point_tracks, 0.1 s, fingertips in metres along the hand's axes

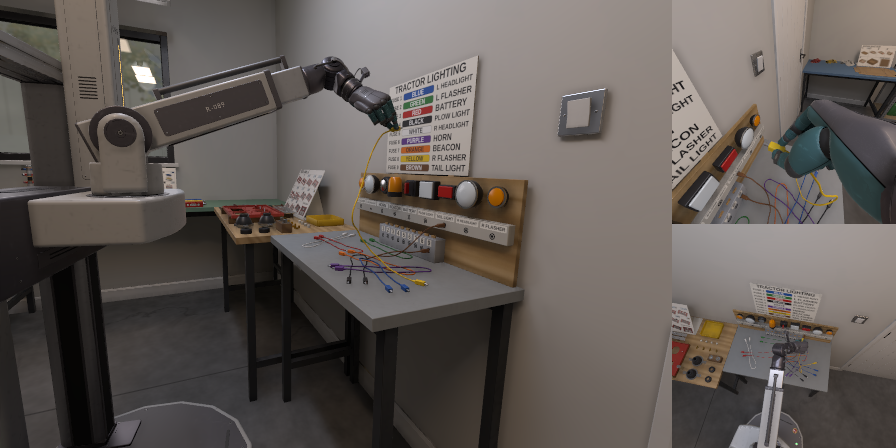R 157 -270 924, 56 74 38, 42 15 -90, 0, tips 16 39 122, 16 59 122, 7 33 70, -8 29 64, -17 31 57. Base. Camera 1074, 2 -99 -17
0: (369.2, 86.6, 0.878)
1: (389.7, 125.8, 0.933)
2: (393.9, 124.9, 0.915)
3 thumb: (0.016, 0.039, 0.122)
4 index: (0.016, 0.059, 0.122)
5 middle: (0.007, 0.033, 0.070)
6 ring: (-0.008, 0.029, 0.064)
7 little: (-0.017, 0.031, 0.057)
base: (0.000, 0.000, 0.000)

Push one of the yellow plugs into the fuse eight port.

0: (360.8, 106.0, 0.902)
1: (381.0, 143.2, 0.957)
2: (384.9, 142.8, 0.939)
3 thumb: (0.019, 0.062, 0.110)
4 index: (0.020, 0.037, 0.114)
5 middle: (0.007, 0.033, 0.071)
6 ring: (-0.008, 0.029, 0.063)
7 little: (-0.017, 0.031, 0.058)
